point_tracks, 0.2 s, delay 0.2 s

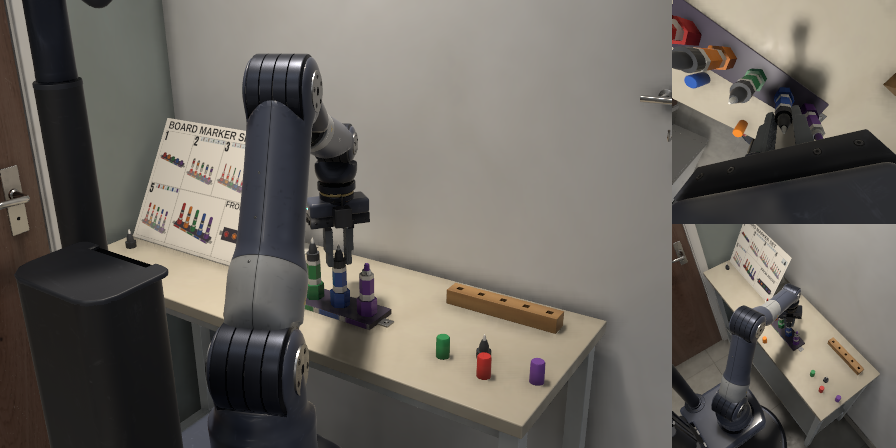R 5 64 1436, 3 93 36, 97 -12 23, 24. Base. Camera 693, -3 -93 -37
0: (335.9, 196.9, 1.393)
1: (326.6, 258.8, 1.431)
2: (349.1, 255.7, 1.441)
base: (0.000, 0.000, 0.000)

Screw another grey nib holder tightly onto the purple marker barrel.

0: (335.8, 197.1, 1.393)
1: (322.7, 259.5, 1.429)
2: (352.9, 255.4, 1.442)
